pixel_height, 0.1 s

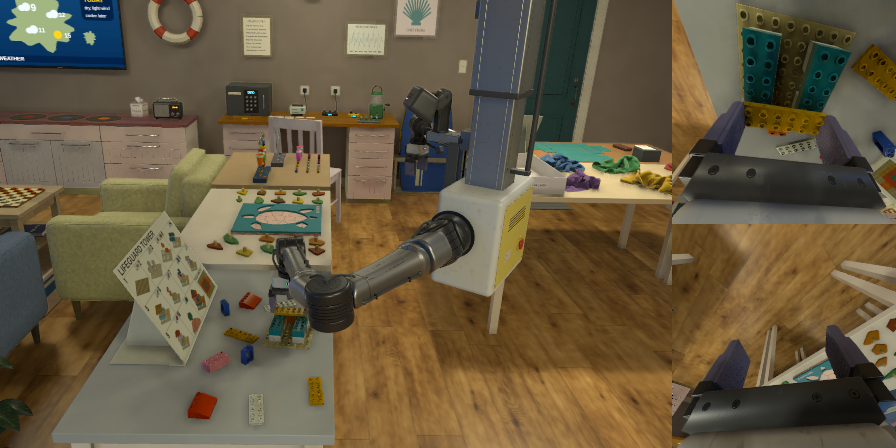R 325 540 2029, 0 100 0, -56 0 -83, 94. L -108 761 1329, 0 100 0, -100 0 9, 89. Base. Camera 832, 1 36 93, 100 -2 0

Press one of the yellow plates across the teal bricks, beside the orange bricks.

L290307068500501500490 B500500500
